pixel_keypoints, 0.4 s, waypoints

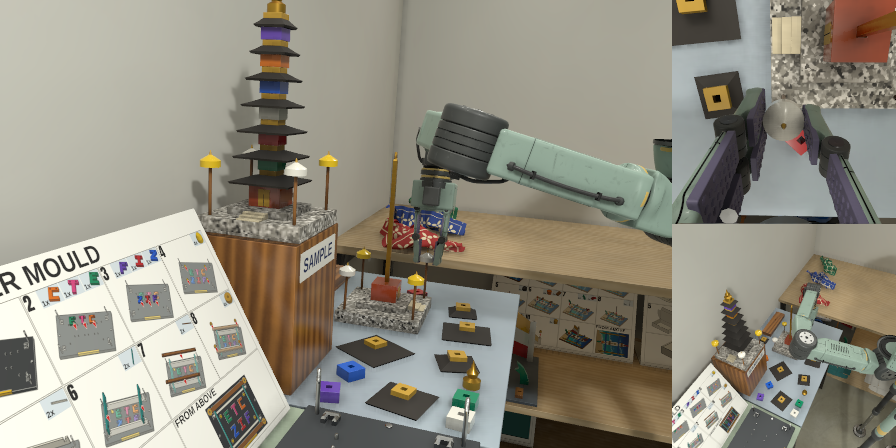R 185 62 1242, -10 99 5, -95 -11 28, 28. Base. Camera 427, 5 -98 -21

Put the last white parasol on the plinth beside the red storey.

R596462501600551502579548501 B500500500
